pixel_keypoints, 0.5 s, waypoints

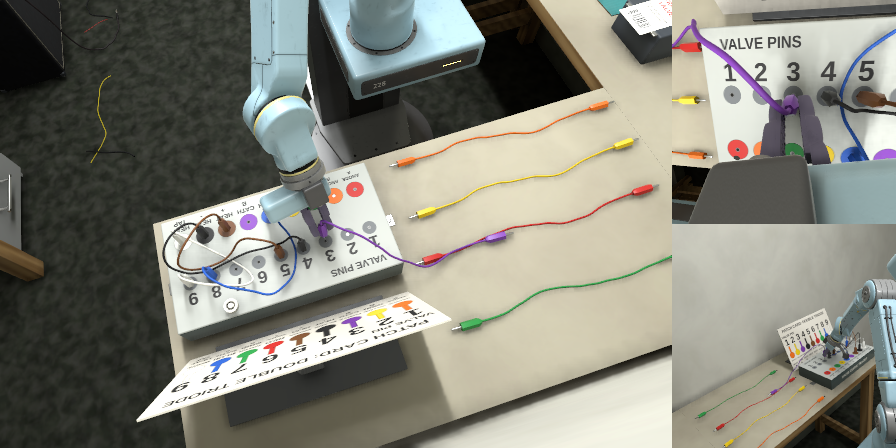R -19 -1 743, 31 76 57, -88 46 -13, 13. Camera 780, -7 -42 -91

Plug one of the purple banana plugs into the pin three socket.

R463412509494498507483507510
